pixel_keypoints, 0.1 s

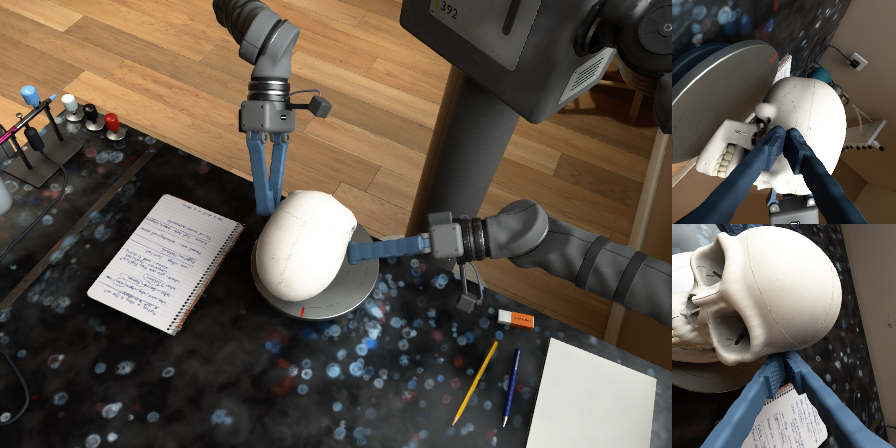R -106 -26 901, -3 99 16, -35 14 -93, 0. L 31 44 883, -97 12 23, -24 -9 -97, 0. Camera 1663, 5 -57 -82

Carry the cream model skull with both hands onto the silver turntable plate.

R443367522447478523441481519 L592528521514537519517539523
